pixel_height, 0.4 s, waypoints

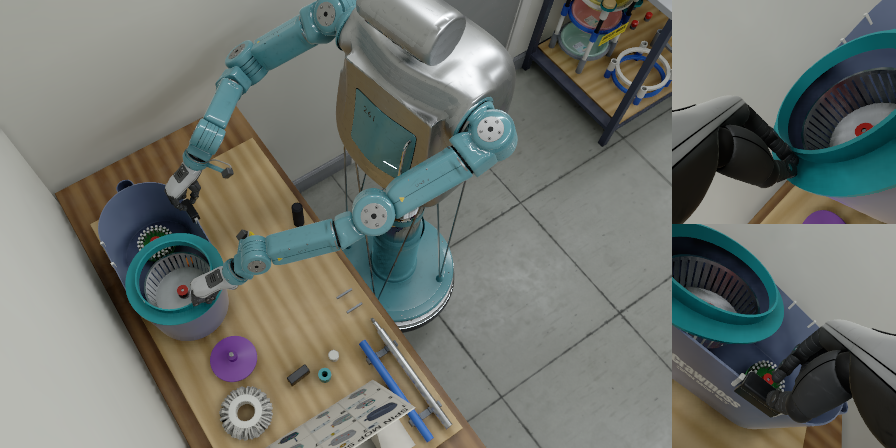R -408 1537 859, 0 100 -2, -84 -1 -54, 2, tips 13 34 123, 19 60 126, 6 43 72. L -341 1553 601, -20 98 -8, 90 22 37, 0, tips 11 -42 124, 18 -50 125, 6 -44 71. Base. Camera 1775, -1 89 46, 100 2 0

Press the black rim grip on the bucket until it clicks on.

R187202238500500500505t501496501i498503500m500501502 L205299219501500498500t505485496i502512495m500500495 B500500500
